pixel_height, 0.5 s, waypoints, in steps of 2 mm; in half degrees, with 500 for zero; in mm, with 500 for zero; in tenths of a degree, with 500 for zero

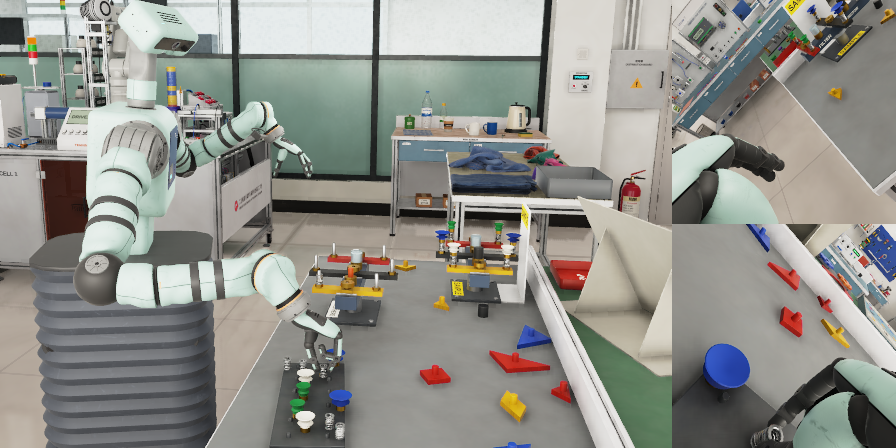R -17 549 1196, 0 100 0, 99 0 -14, 3, tips 13 27 104, 14 48 105, 5 36 60. L -130 343 2096, 0 100 0, -100 0 4, 81, tips 13 10 103, 18 -89 104, 3 -90 105. Base. Camera 1382, 0 23 97, 100 -1 0

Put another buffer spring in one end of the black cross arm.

R348326447500500500497t501511497i501489496m500500497 L291174519 B500500500
